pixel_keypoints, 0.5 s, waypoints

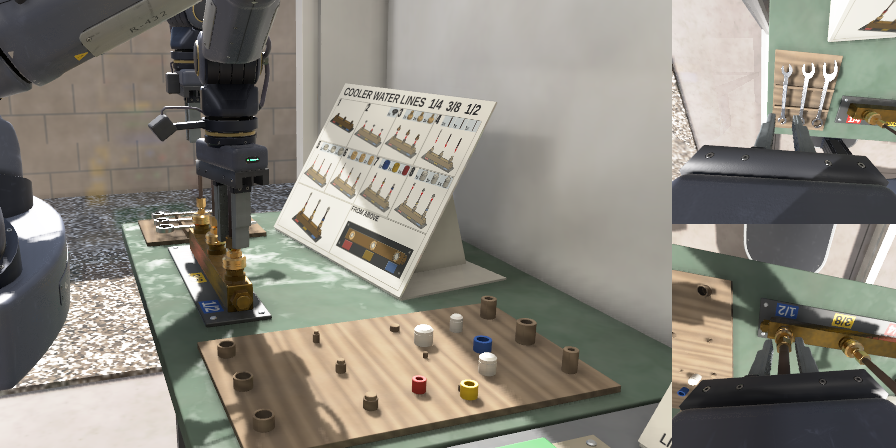R -133 15 922, -1 97 25, -58 -21 79, 31. L -265 -166 1328, -1 97 25, 35 24 -91, 24. Base. Camera 1131, 1 -97 -26

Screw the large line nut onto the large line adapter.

R394377500407522496386507504 L355268499360368500356364500 B500500500
